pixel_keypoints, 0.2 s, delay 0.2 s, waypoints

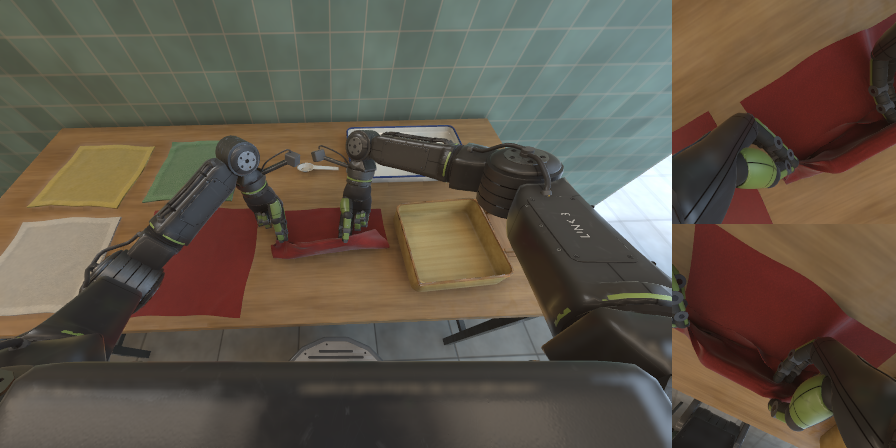R 23 36 607, -12 97 -21, -1 21 98, 24, tips 15 27 124, 24 60 124, 6 71 126, -10 43 56, -22 42 51. L -137 33 617, 22 96 17, 3 17 -99, 0, tips 15 -45 124, 24 -47 124, 7 -51 125, -10 -43 56, -22 -42 51. Base. Head 0 57. Camera 576, 0 -54 -84

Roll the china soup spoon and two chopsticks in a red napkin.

R514450508509515512508519488t500502500i500506501m501497499r500499504l500499503 L433447506445517507447515507t503473486i495512494m498513493r500500500l501501500 B500500500 E498499
